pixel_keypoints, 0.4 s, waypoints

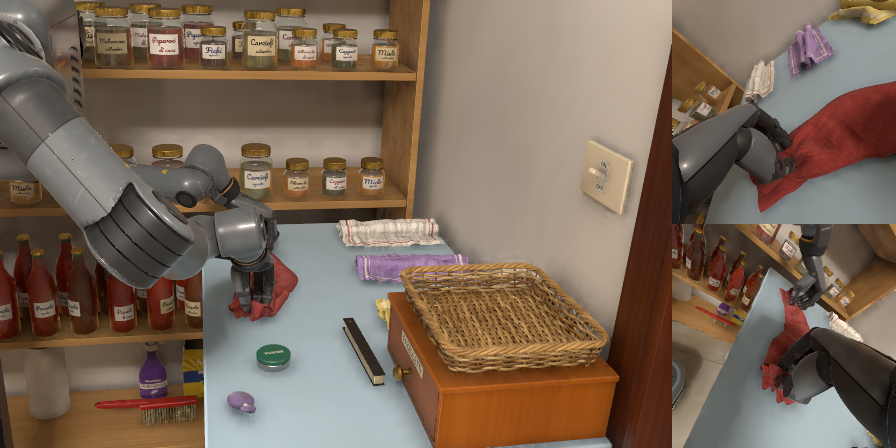R -158 147 1301, -2 92 39, 10 -39 91, 2, tips 18 41 121, 25 59 125, 6 60 124, -13 54 121. L -168 55 1537, -2 93 36, -90 14 -41, 14, tips 17 -31 123, 25 -61 124, 6 -63 124, -13 -57 121. Base. Camera 630, 4 -93 -36

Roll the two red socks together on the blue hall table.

R412520503411615498413610495t503524489i499482493m500490496r500500500 L420459500413540500430535501t500501500i500500499m500500500r500500500 B500500500
